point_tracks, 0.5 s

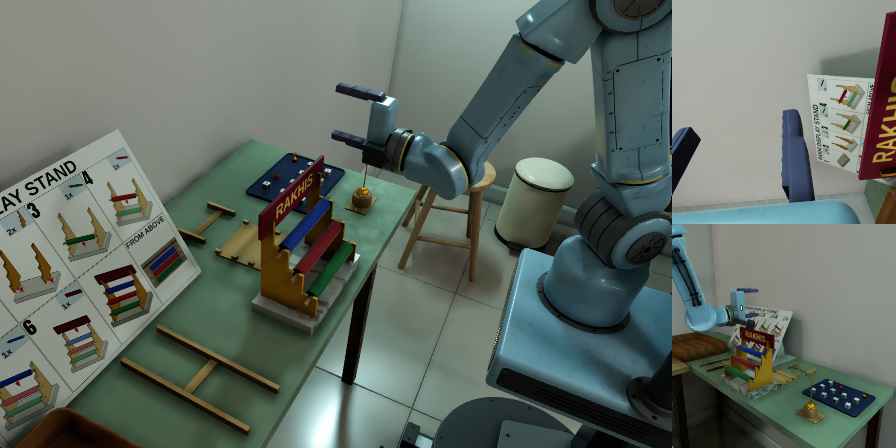R 7 -151 871, -90 -33 29, -9 78 62, 72. Base. Camera 711, 9 -79 -61
0: (406.9, 153.0, 0.837)
1: (341.7, 106.6, 0.843)
2: (336.7, 155.7, 0.900)
base: (0.000, 0.000, 0.000)

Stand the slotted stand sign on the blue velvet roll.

done
